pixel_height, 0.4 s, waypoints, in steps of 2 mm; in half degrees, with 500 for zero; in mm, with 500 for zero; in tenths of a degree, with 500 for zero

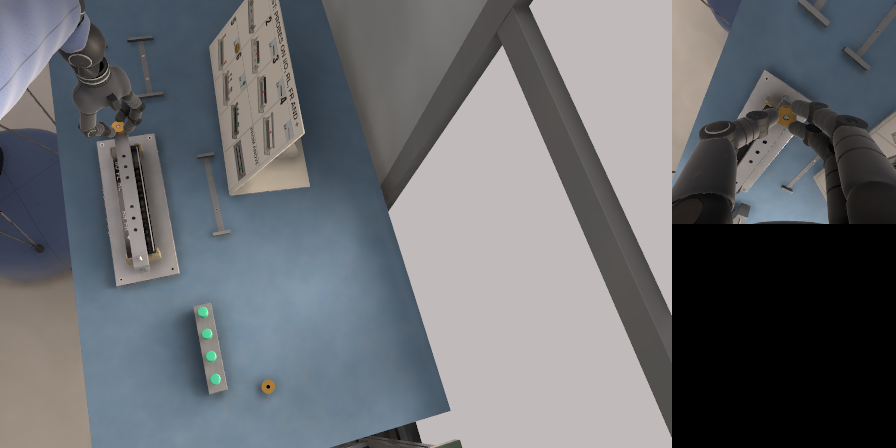R -310 1040 589, -1 100 0, 71 1 70, 13, tips 0 -18 176, 15 17 177, -15 17 177. Base. Camera 2002, 15 93 35, 99 -16 0

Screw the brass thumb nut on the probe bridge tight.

R115123482500545500487t500524489i500482492m500483493 B500500500
